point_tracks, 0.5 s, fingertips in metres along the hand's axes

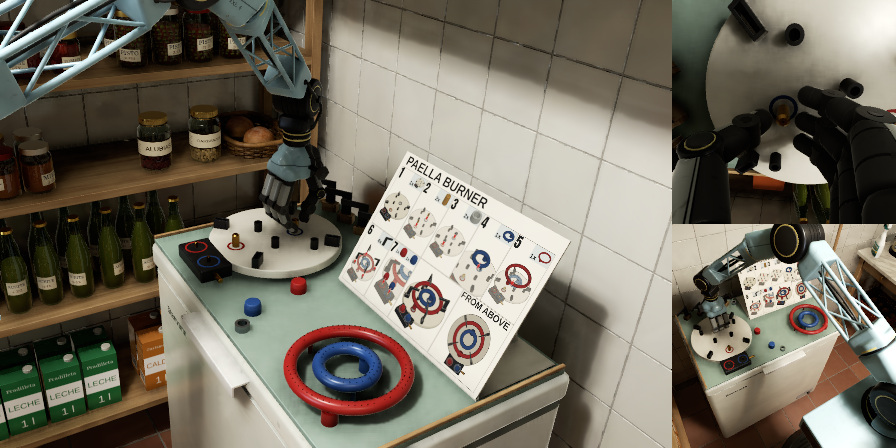R -92 -18 1520, -5 89 46, -80 24 -55, 24, tips 0 -25 176, 30 23 178, 0 22 178, -30 23 178. Base. Camera 1623, 5 -89 -46
0: (295.1, 165.5, 1.465)
1: (302.1, 212.7, 1.532)
2: (285.7, 217.3, 1.508)
3 thumb: (0.000, -0.025, 0.176)
4 index: (0.030, 0.023, 0.178)
5 middle: (0.000, 0.022, 0.178)
6 ring: (-0.030, 0.023, 0.178)
base: (0.000, 0.000, 0.000)

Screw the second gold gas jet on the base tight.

0: (295.4, 167.0, 1.467)
1: (300.9, 214.5, 1.532)
2: (287.7, 218.2, 1.513)
3 thumb: (0.000, -0.020, 0.176)
4 index: (0.030, 0.018, 0.178)
5 middle: (0.000, 0.017, 0.178)
6 ring: (-0.030, 0.017, 0.178)
